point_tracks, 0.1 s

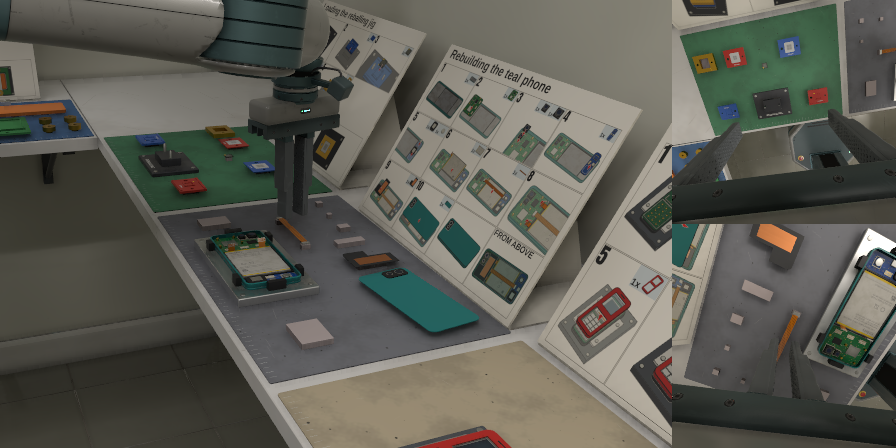R -64 -24 1236, -4 93 37, -77 21 -61, 17. L -260 -326 1411, -4 93 38, 39 36 -85, 128. Base. Camera 1314, 4 -93 -38
0: (293.6, 127.7, 1.191)
1: (301.6, 204.2, 1.247)
2: (281.4, 209.1, 1.224)
10: (178.8, -45.3, 1.366)
11: (191.4, 36.9, 1.348)
12: (170.8, 22.2, 1.473)
base: (0.000, 0.000, 0.000)

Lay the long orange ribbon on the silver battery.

0: (293.8, 134.8, 1.197)
1: (303.0, 211.4, 1.250)
2: (280.2, 214.7, 1.233)
10: (178.9, -45.2, 1.365)
11: (191.4, 37.1, 1.348)
12: (170.9, 22.3, 1.473)
